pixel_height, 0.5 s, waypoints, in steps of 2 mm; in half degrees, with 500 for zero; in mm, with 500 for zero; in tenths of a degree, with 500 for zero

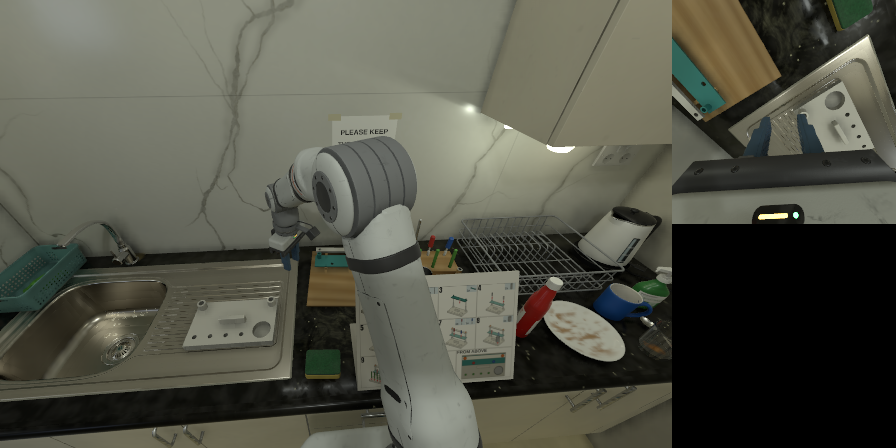R -132 548 538, -1 100 0, -43 0 -90, 34. Base. Camera 1634, 0 61 80, 100 0 0

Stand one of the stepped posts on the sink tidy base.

R347232558499564500500 B500500500
